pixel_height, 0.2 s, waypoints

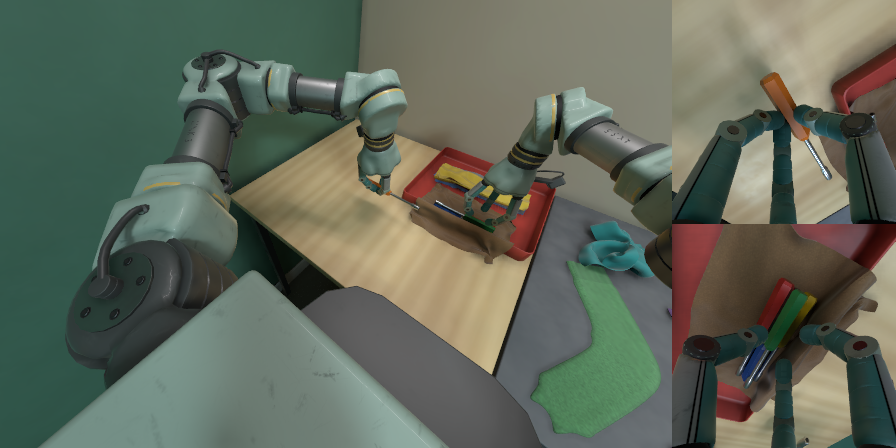R 368 419 381, -5 100 -2, -66 -5 -75, 36, tips 0 -26 146, 22 13 147, -23 13 147. L 110 391 447, 16 97 19, 63 -25 74, 7, tips 0 19 146, 6 -5 147, -6 -6 146. Base. Camera 482, 0 77 64, 100 0 0

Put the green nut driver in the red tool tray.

R486209075500500499501t500500500i500500500m500500500 L380186091500500499497t500488494i485511488m515511488 B500500500
